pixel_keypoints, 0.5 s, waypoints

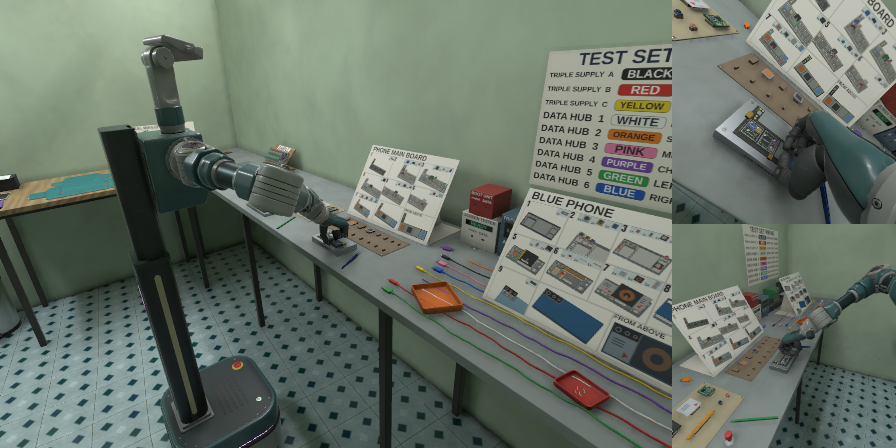R -6 65 1252, 8 89 45, 75 -35 56, 0, tips 18 38 103, 19 57 105, 7 43 72, -10 40 64, -22 39 57. Base. Camera 565, -5 -92 -39

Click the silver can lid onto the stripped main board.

R494476497494527495501523499t500497503i499502502m499500501r500500500l500500501 B500500500
